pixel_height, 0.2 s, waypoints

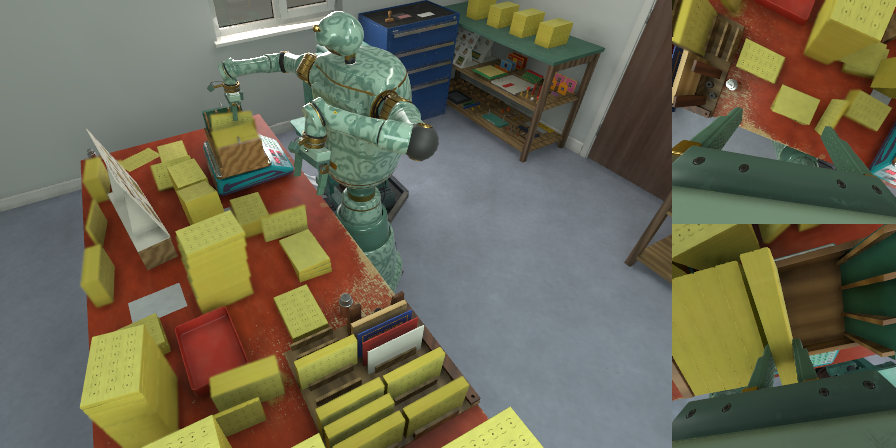R -490 874 1667, -10 99 -3, -40 -1 92, 24. L -113 743 992, -20 97 -15, -61 0 79, 110. Base. Camera 1156, -3 68 73, 100 4 0

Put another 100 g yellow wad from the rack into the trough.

R232118273505500490497 L307181412500500500500 B500500500
